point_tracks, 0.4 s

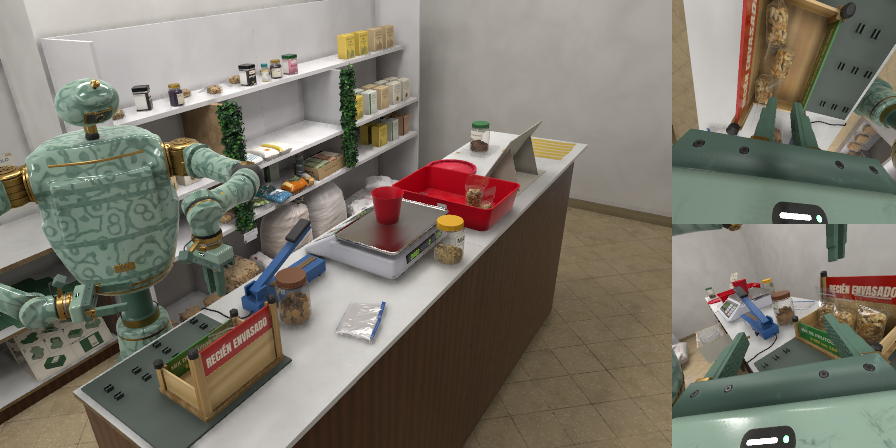R -546 185 1353, 96 -15 25, 29 40 -87, 100. L -286 156 1260, 6 90 43, -82 -21 54, 20. Base. Camera 942, -5 -90 -44
0: (72.8, 303.3, 1.323)
1: (124.6, 283.1, 1.405)
2: (121.9, 307.2, 1.301)
10: (207.7, 243.8, 1.208)
11: (210.0, 285.7, 1.271)
12: (221.4, 290.3, 1.249)
base: (0.000, 0.000, 0.000)

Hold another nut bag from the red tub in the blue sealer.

0: (73.1, 303.2, 1.323)
1: (124.8, 283.1, 1.405)
2: (122.1, 307.1, 1.301)
10: (225.6, 230.4, 1.234)
11: (225.7, 273.6, 1.291)
12: (241.0, 275.6, 1.277)
